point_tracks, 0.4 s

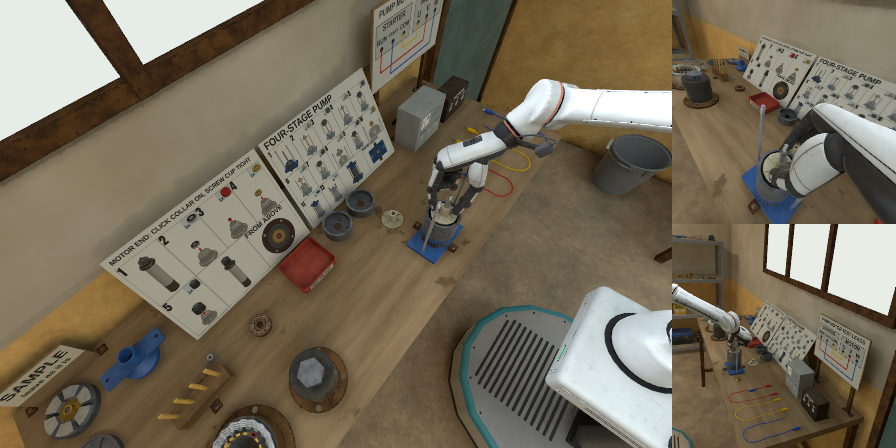R 278 -46 767, -6 81 59, -97 -19 17, 17, tips 23 40 177, 22 92 178, 9 63 91, -15 60 82, -32 58 74. Base. Camera 802, -8 -53 -84
0: (459.4, 160.8, 0.697)
1: (452.7, 206.2, 0.764)
2: (437.8, 203.6, 0.770)
3: (0.023, 0.040, 0.177)
4: (0.022, 0.092, 0.178)
5: (0.009, 0.063, 0.091)
6: (-0.015, 0.060, 0.082)
7: (-0.032, 0.058, 0.074)
base: (0.000, 0.000, 0.000)

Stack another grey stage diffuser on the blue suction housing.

0: (459.9, 158.6, 0.691)
1: (453.6, 204.7, 0.758)
2: (437.5, 201.8, 0.764)
3: (0.021, 0.038, 0.177)
4: (0.021, 0.095, 0.178)
5: (0.008, 0.062, 0.104)
6: (-0.015, 0.057, 0.093)
7: (-0.030, 0.055, 0.083)
